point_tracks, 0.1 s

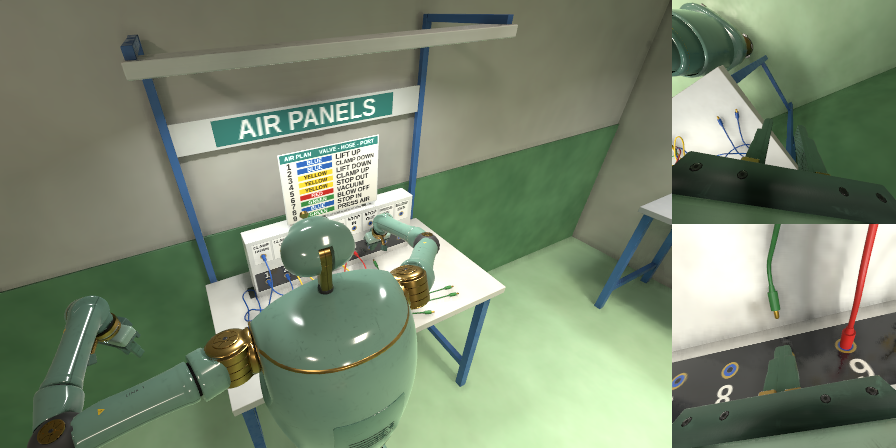R 174 112 1613, -15 57 81, -90 26 -35, 0. L -576 361 954, 11 70 70, -96 -10 25, 31. Base. Camera 1079, -4 -83 -55
0: (377.4, 232.7, 1.517)
1: (373.0, 245.8, 1.617)
2: (369.4, 247.0, 1.610)
10: (107.6, 329.6, 0.870)
11: (124.9, 348.3, 0.960)
12: (139.6, 351.7, 0.948)
base: (0.000, 0.000, 0.000)

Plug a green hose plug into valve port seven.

0: (377.1, 232.4, 1.519)
1: (372.7, 245.5, 1.619)
2: (369.1, 246.7, 1.612)
10: (107.6, 329.7, 0.870)
11: (124.9, 348.3, 0.960)
12: (139.6, 351.8, 0.948)
